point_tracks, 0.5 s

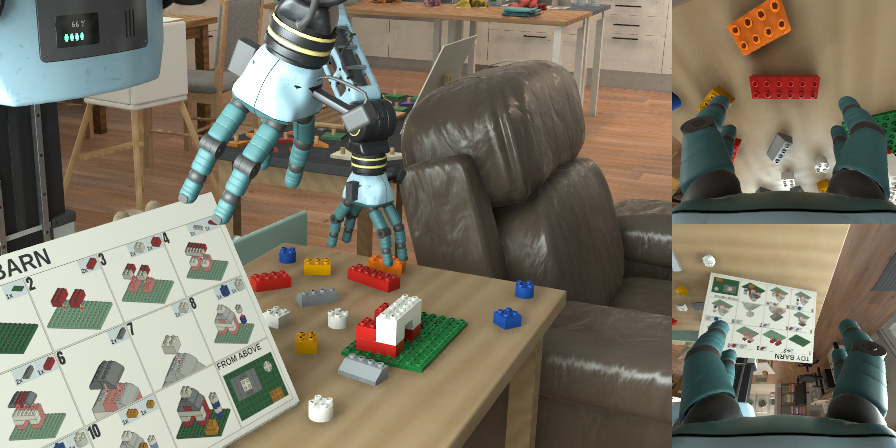R -85 -39 931, -36 82 44, -43 27 -86, 112, tips 19 -66 131, 19 66 131, -19 66 131, -19 -66 131. L 53 39 1708, -1 95 31, 72 22 -66, 112, tips 19 65 131, 19 -65 131, -19 -65 131, -19 65 131. Base. Camera 626, 1 -95 -30
0: (288.2, 66.6, 0.878)
1: (278.3, 165.3, 0.987)
2: (206.2, 198.8, 0.874)
3: (0.019, -0.066, 0.131)
4: (0.019, 0.066, 0.131)
5: (-0.019, 0.066, 0.131)
6: (-0.019, -0.066, 0.131)
10: (367.5, 178.2, 1.671)
11: (394.9, 255.3, 1.665)
12: (338.2, 236.9, 1.752)
13: (0.019, 0.065, 0.131)
14: (0.019, -0.065, 0.131)
15: (-0.019, -0.065, 0.131)
16: (-0.019, 0.065, 0.131)
base: (0.000, 0.000, 0.000)

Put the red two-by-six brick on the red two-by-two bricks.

0: (288.2, 66.5, 0.878)
1: (278.3, 165.2, 0.987)
2: (206.2, 198.7, 0.874)
10: (366.4, 202.2, 1.683)
11: (394.1, 278.6, 1.676)
12: (337.8, 259.6, 1.763)
